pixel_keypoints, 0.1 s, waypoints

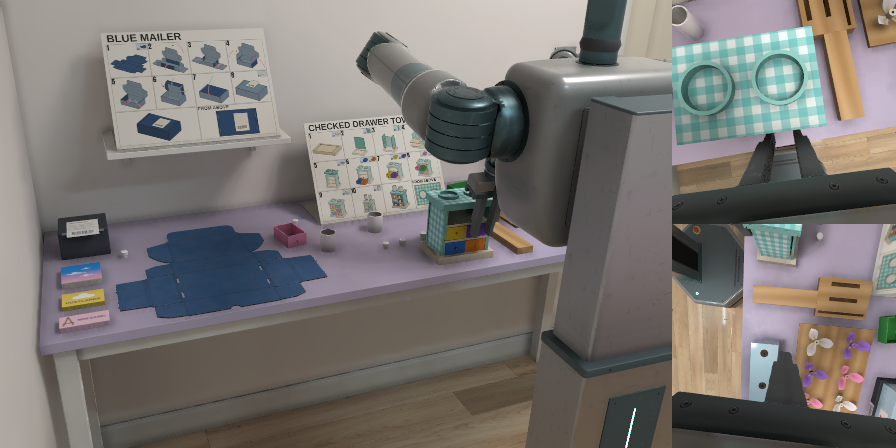R 579 -178 1807, -2 92 39, -30 -38 87, 0. L 367 17 1680, -9 80 59, 95 -11 30, 30. Base. Camera 762, 1 -92 -39

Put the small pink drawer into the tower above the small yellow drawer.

R717336500713403500708400500 L649450481653508484624513478 B500501500
